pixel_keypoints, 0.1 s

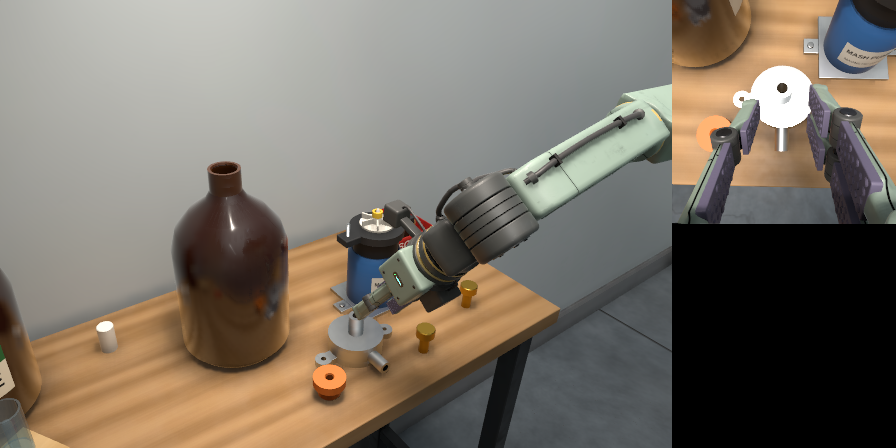R 57 103 760, -38 44 81, 80 -29 53, 40. Base. Camera 584, 3 -86 -51

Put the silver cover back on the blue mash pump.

R586575506522635505556610506
